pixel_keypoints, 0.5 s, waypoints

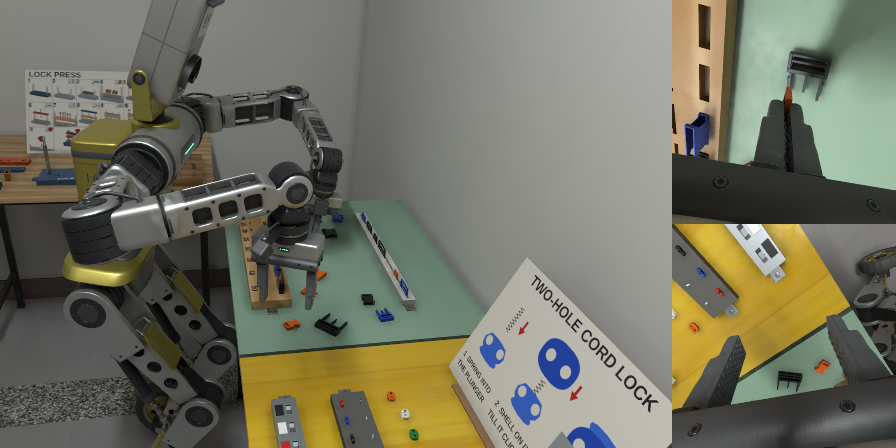R -85 126 996, -7 89 45, -98 -15 15, 70. L -68 30 1509, -24 90 37, 95 13 30, 3. Base. Camera 790, 7 -89 -45

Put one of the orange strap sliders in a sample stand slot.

R452516500475614500425601500 L440447508428511502423509503 B500500500
